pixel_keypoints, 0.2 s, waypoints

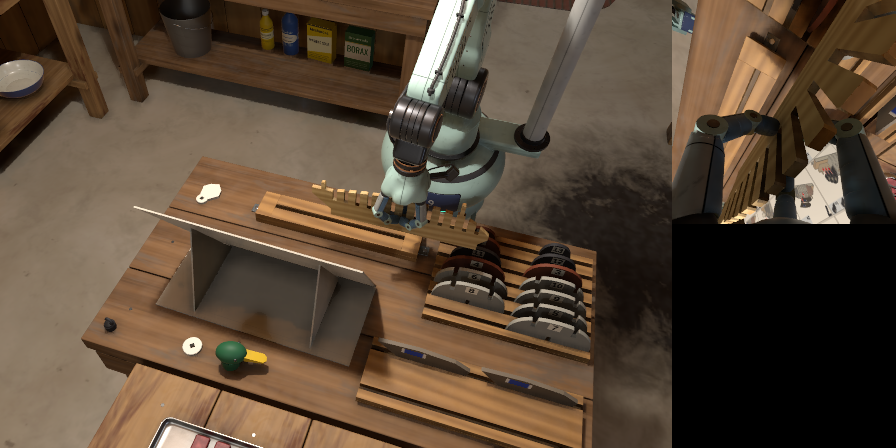R 129 -6 1138, -2 66 75, -30 72 -63, 4, tips 0 -13 133, 5 6 131, -6 6 131. Base. Camera 1882, 2 -63 -77

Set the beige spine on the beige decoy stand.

R543417529538476525536485529t500516487i488485486m515489485 B500500500
